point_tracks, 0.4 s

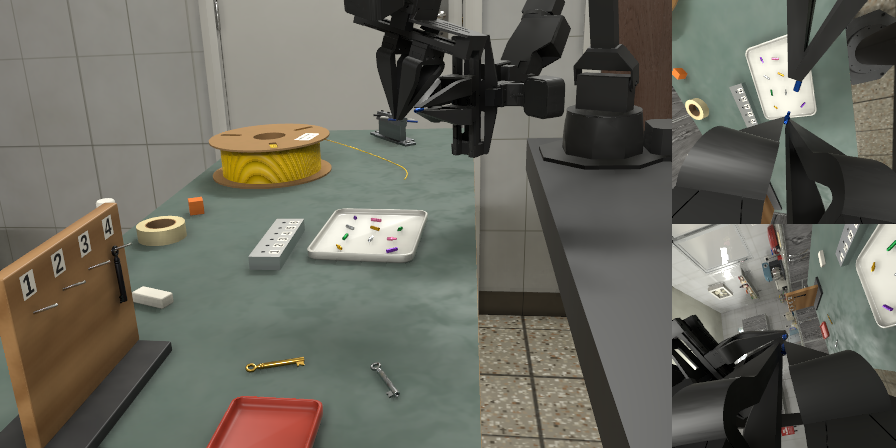R 105 -136 840, -68 28 -68, 6 94 32, 3. L 70 -128 800, -20 90 40, 73 40 -55, 3. Camera 311, -6 -94 -33
0: (480.0, 91.7, 0.922)
1: (424.7, 97.2, 0.837)
2: (425.0, 116.9, 0.844)
10: (424.0, -1.2, 0.752)
11: (405.6, 111.8, 0.793)
12: (389.4, 105.2, 0.806)

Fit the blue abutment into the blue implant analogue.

0: (480.0, 91.7, 0.922)
1: (424.7, 98.6, 0.837)
2: (425.0, 115.6, 0.844)
10: (432.6, -3.4, 0.765)
11: (411.5, 107.5, 0.805)
12: (397.7, 102.1, 0.816)
